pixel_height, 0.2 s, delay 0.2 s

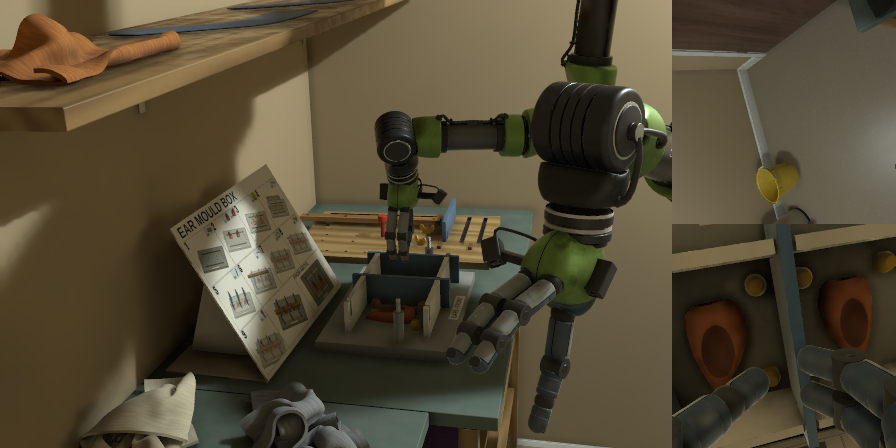R 99 571 1527, -7 98 -17, -32 -18 -93, 16, tips 0 -17 145, 12 16 146, -12 16 147. L 129 366 641, -52 69 -50, 50 72 48, 126, tips 0 75 145, 12 -74 147, -12 -74 147. Base. Camera 690, -2 31 95, 100 5 0

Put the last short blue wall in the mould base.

R414222146502537503499t500500500i500500500m500500500 L508384325 B500500500
